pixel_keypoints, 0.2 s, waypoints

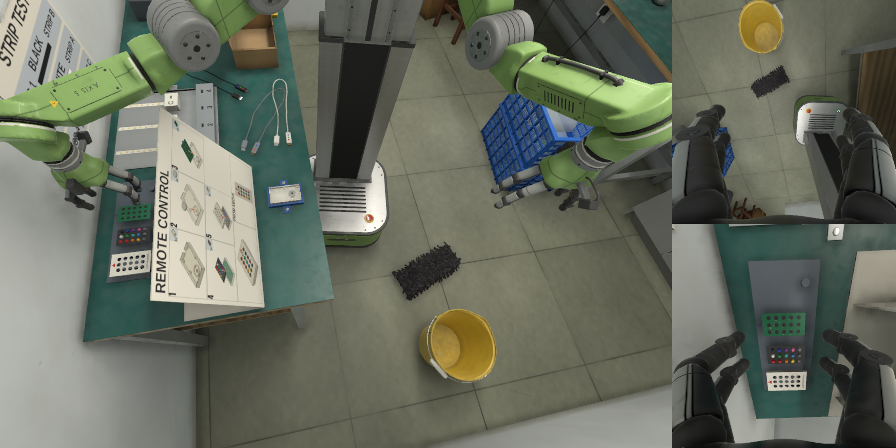R -536 -65 737, -7 40 91, 98 -12 13, 86, tips 18 -51 147, 18 51 147, -18 51 147, -18 -51 147. L 433 -58 681, -7 39 92, -100 -3 -7, 126, tips 18 74 147, 18 -74 147, -18 -74 147, -18 74 147. Base. Camera 1584, 8 -40 -92

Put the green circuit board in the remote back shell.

R248419524256464519305456521t500500500i500500500m500500500r500500500 L734414501 B500500501
